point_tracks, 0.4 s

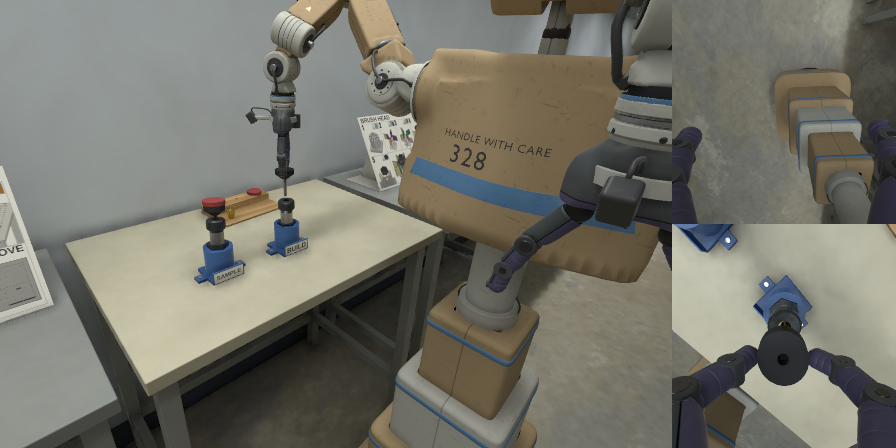R -130 -140 927, -4 90 43, 0 -43 90, 37, tips 0 -28 146, 0 26 147. L 213 78 313, -4 90 43, -72 -32 61, 126, tips 0 75 146, 0 -74 147. Base. Camera 506, 4 -90 -43
0: (282.4, 118.7, 0.876)
1: (282.1, 170.8, 0.901)
2: (284.8, 164.2, 0.953)
3: (0.000, -0.028, 0.146)
4: (0.000, 0.026, 0.147)
10: (640.0, 180.1, 0.261)
11: (499.1, 278.6, 0.358)
12: (698.3, 361.3, 0.269)
13: (0.000, 0.075, 0.146)
14: (0.000, -0.074, 0.147)
base: (0.000, 0.000, 0.000)

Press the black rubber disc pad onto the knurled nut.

0: (282.9, 123.8, 0.882)
1: (282.9, 174.6, 0.914)
2: (284.9, 169.4, 0.953)
3: (0.000, -0.027, 0.146)
4: (0.000, 0.024, 0.146)
10: (642.0, 180.1, 0.261)
11: (500.4, 278.7, 0.358)
12: (700.1, 361.6, 0.268)
